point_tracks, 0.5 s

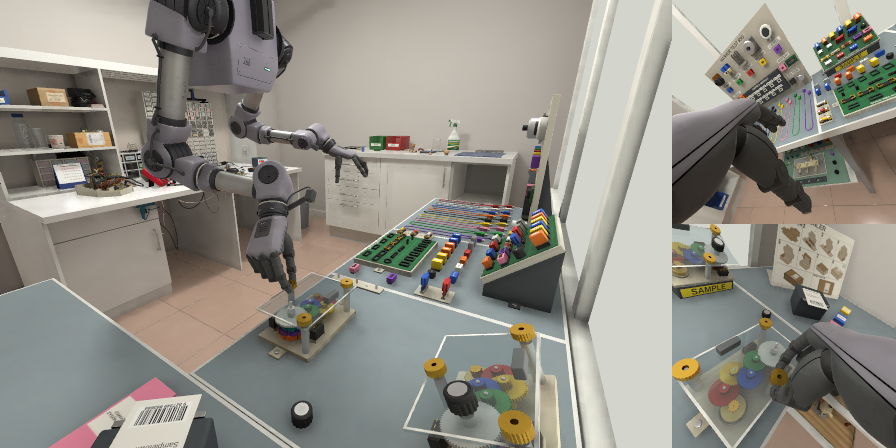R -97 120 615, 27 92 28, -25 34 -91, 11, tips 15 28 124, 22 63 125, 5 45 65, -12 42 58, -28 40 53. L 60 -187 1207, 25 94 25, -94 17 29, 96, tips 15 12 123, 26 -105 124, 5 -106 125, -16 -106 122, -40 -102 103. Base. Camera 391, -1 -95 -31
0: (267.7, 227.7, 0.582)
1: (290.1, 277.9, 0.629)
2: (284.1, 285.9, 0.601)
3: (0.015, 0.028, 0.124)
4: (0.022, 0.063, 0.125)
5: (0.005, 0.045, 0.065)
6: (-0.012, 0.042, 0.058)
7: (-0.028, 0.040, 0.053)
10: (342.8, 146.2, 1.177)
11: (336.3, 179.3, 1.224)
12: (364.1, 173.1, 1.191)
13: (0.015, 0.012, 0.123)
14: (0.026, -0.105, 0.124)
15: (0.005, -0.106, 0.125)
16: (-0.016, -0.106, 0.122)
17: (-0.040, -0.102, 0.103)
base: (0.000, 0.000, 0.000)

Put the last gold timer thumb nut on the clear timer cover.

0: (267.6, 227.6, 0.581)
1: (290.6, 277.2, 0.631)
2: (283.6, 286.5, 0.599)
3: (0.015, 0.023, 0.124)
4: (0.022, 0.067, 0.126)
5: (0.005, 0.045, 0.063)
6: (-0.012, 0.043, 0.056)
7: (-0.028, 0.040, 0.051)
10: (342.8, 146.2, 1.177)
11: (336.3, 179.3, 1.224)
12: (364.1, 173.0, 1.190)
